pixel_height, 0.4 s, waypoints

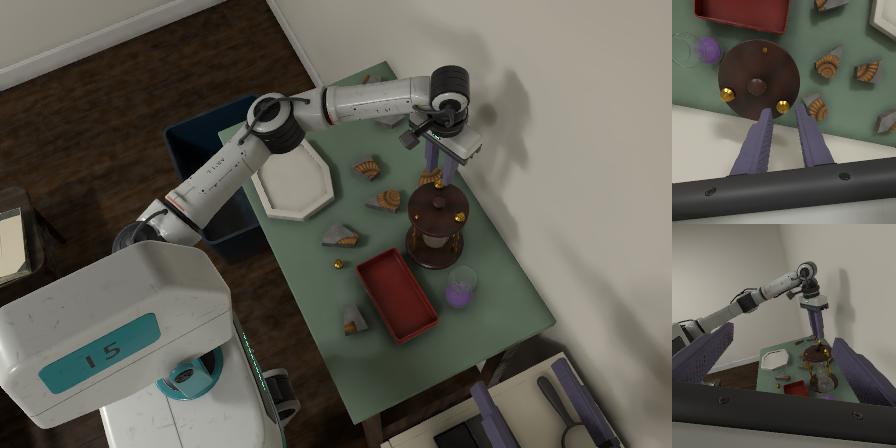R 176 921 211, -36 7 93, 87 38 31, 128. L 111 1143 669, 0 100 0, -71 0 70, 30. Base. Camera 1370, -7 89 44, 100 8 0

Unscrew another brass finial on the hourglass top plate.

R521380449 L438182184500547500500 B500500500
